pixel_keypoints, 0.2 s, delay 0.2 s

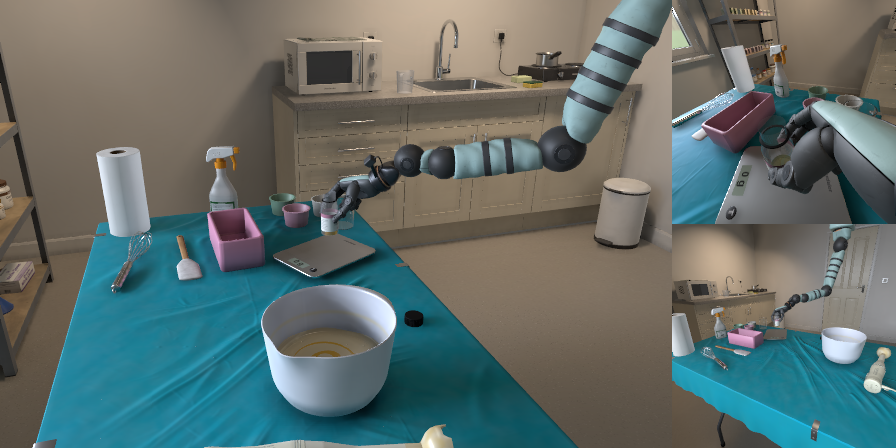R -12 -24 1349, -58 82 -1, -49 -34 80, 36, tips 15 21 124, 23 71 125, 5 71 125, -12 43 56, -28 40 51. Base. Camera 606, -1 -93 -38

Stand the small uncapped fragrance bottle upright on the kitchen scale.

R522448516499511521491502512t502519496i499490498m500490497r500500500l500499501
